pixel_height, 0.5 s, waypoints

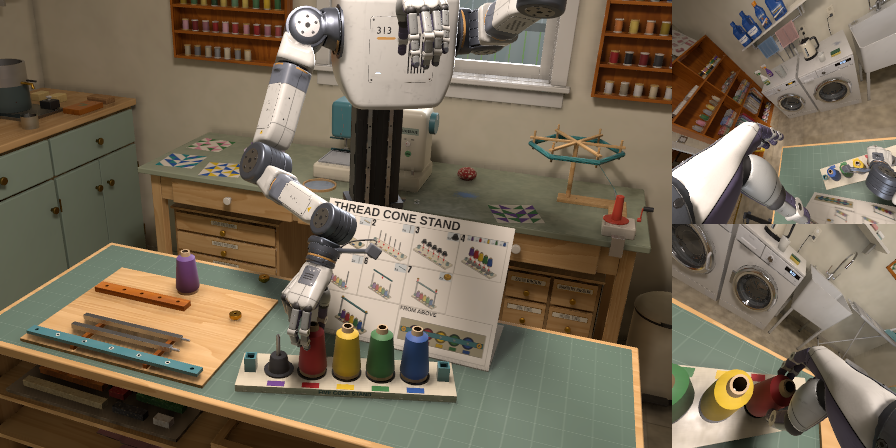R -34 735 1132, 0 100 -1, -51 0 -86, 47, tips 16 14 125, 24 77 125, 6 75 126, -10 43 56, -22 42 51. L 135 205 1212, 0 100 0, -16 0 99, 96, tips 15 12 123, 21 -106 124, 4 -106 125, -13 -107 122, -28 -104 102. Base. Camera 840, 1 40 92, 100 -2 0

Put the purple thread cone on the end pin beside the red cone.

R306303161500500500514t499495500i500509500m500510500r500497507l500498506 L410054635 B500499500
